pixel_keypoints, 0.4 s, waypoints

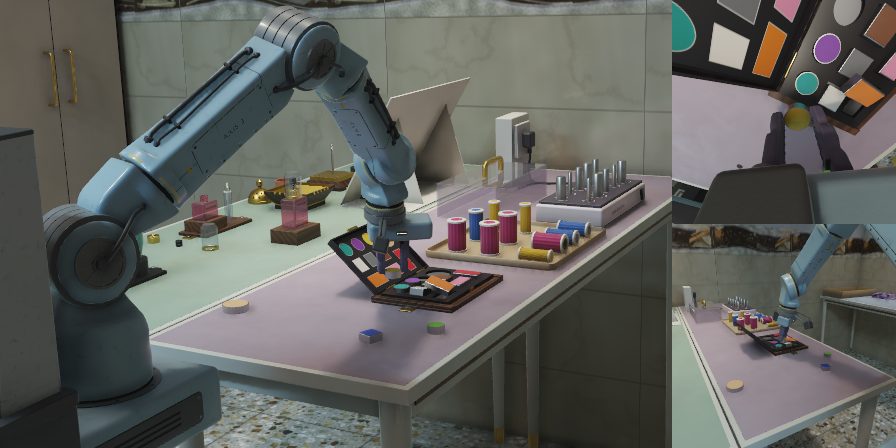R 82 70 1895, 2 90 44, 99 -6 9, 27. Camera 1375, -5 -97 -23

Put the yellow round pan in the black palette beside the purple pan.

R576458536561554532582549537
